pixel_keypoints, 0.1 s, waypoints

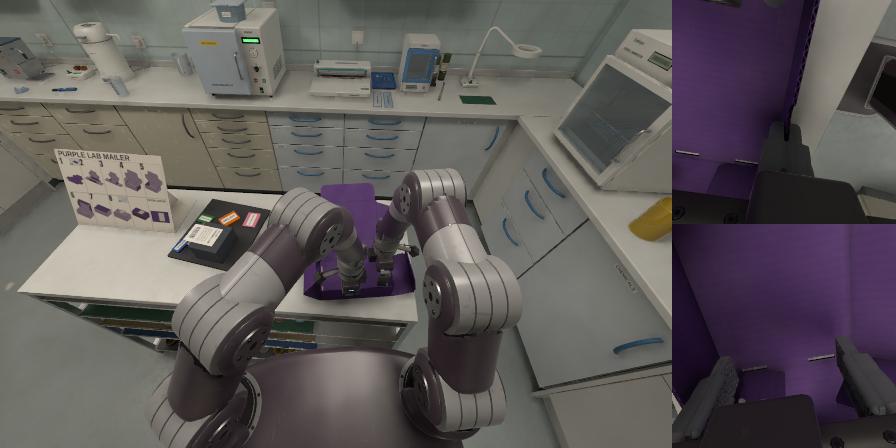R 146 155 861, 0 63 78, -6 -78 62, 90. L 39 210 797, 0 63 78, 6 78 -63, 3. Base. Camera 815, 0 -63 -77

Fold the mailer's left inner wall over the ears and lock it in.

R550520432548576438541531442 L513571500512601504511596496 B500500500
